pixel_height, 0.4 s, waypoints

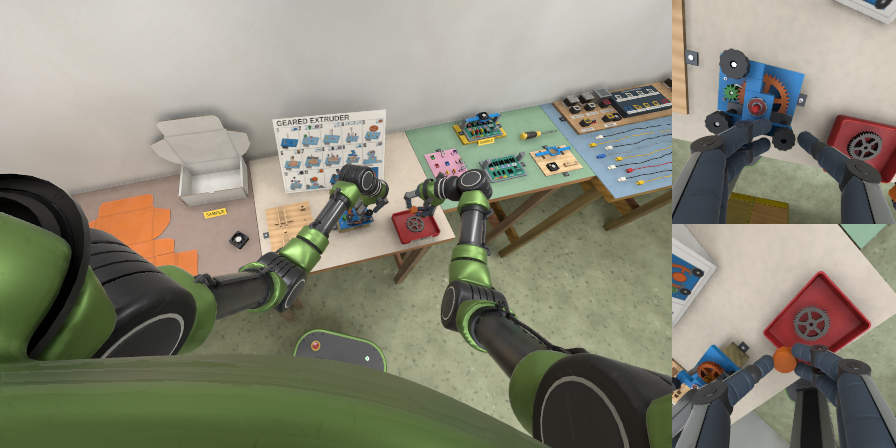R 270 829 476, -18 98 10, 88 21 -43, 19, tips 0 -19 145, 12 17 146, -12 18 146. L 116 845 471, -2 100 -1, 93 2 37, 28, tips 0 24 145, 12 -22 146, -12 -22 146. Base. Head 13 63. Camera 962, 0 89 45, 100 0 0

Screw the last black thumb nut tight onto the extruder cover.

R414207132500500500485t500506498i500495498m500494498 L369210117501449499490t500494500i500505500m500506500 B500500500
